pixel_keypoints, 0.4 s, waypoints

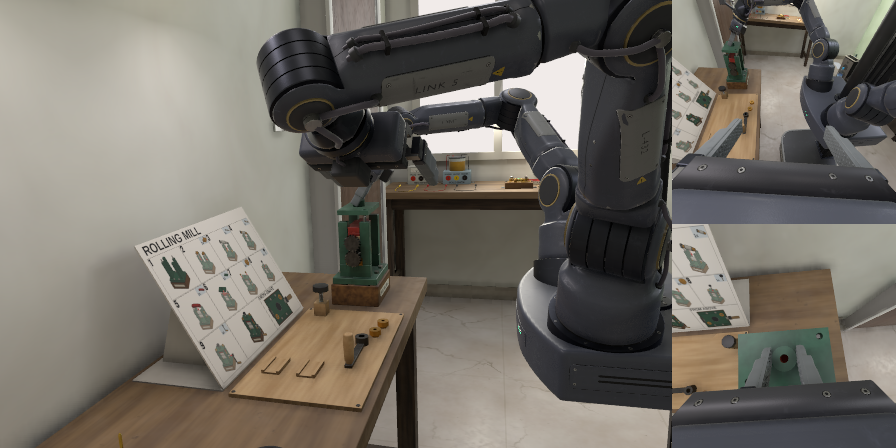R 57 -63 1372, -45 84 31, 28 -20 94, 32. L 60 -60 658, 41 29 87, 90 2 -43, 110. Base. Camera 459, -5 -98 -19

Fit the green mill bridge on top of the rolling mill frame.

R543405502519468504523464498 L509363499598425499500428499 B500500500
